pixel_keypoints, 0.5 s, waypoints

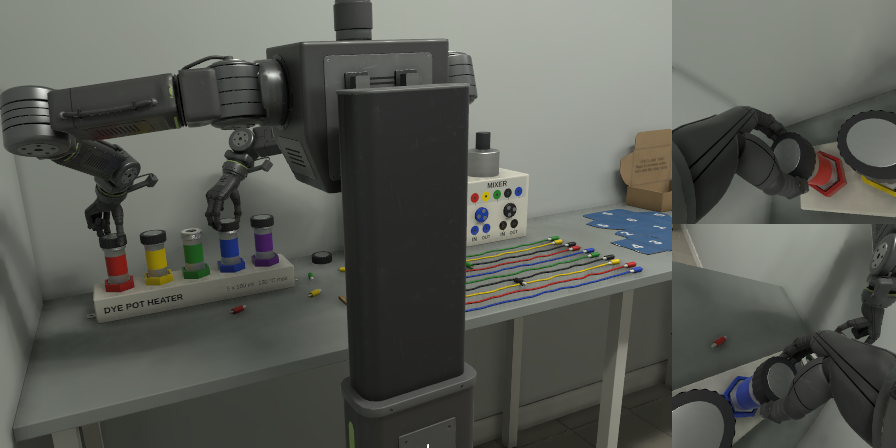R -268 -5 1365, 4 96 27, -60 24 -77, 54, tips 12 6 105, 20 72 105, 5 73 105, -8 34 55, -18 33 49. L -511 32 1272, 4 96 26, 76 14 -64, 54, tips 13 -6 105, 19 -73 106, 5 -73 105, -8 -34 55, -18 -33 49. Base. Camera 528, -4 -96 -27

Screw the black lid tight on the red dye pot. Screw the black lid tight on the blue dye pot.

R386424500403493483380497517t502520498i499490500m500490499r500500496l501501497 L270444500274525496281516503t500481498i500509500m500510498r500500496l500500497 B500500499
